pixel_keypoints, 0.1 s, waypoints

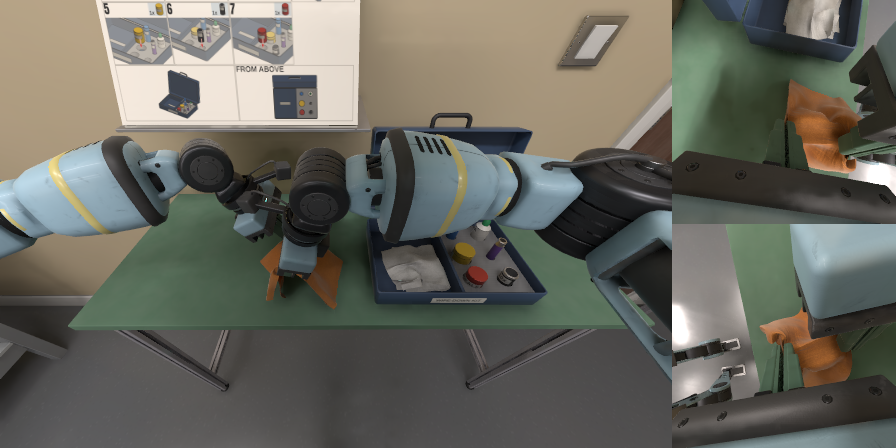R -90 82 418, -35 61 71, -1 -76 65, 3. L -92 26 478, 50 56 66, 1 76 -65, 2. Base. Head 0 44. Camera 456, 0 -72 -69

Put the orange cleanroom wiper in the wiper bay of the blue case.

R468476403450550430452529438 L411433421457500439458484447 B500500500 E497498
